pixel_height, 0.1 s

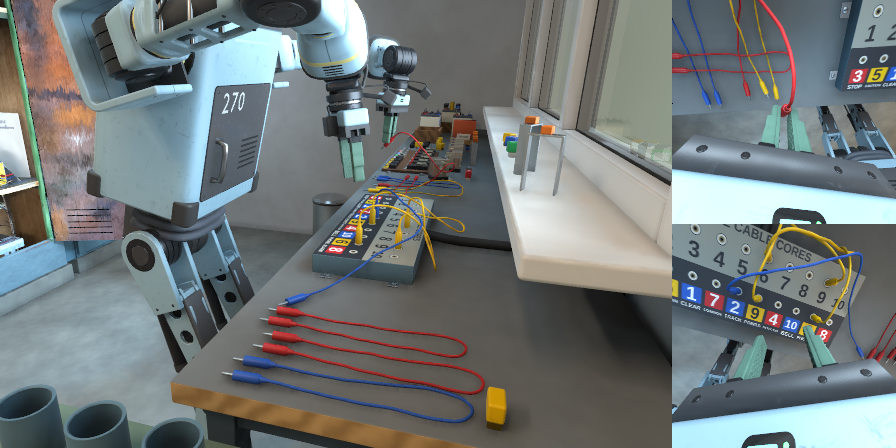R 37 193 892, 14 99 -6, 28 -10 -96, 52. L 148 183 1311, -10 100 0, -53 -5 -85, 11. Base. Camera 347, 1 32 95, 100 -2 0

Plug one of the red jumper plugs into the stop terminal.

R344180150493495518500 L387138168491502485489
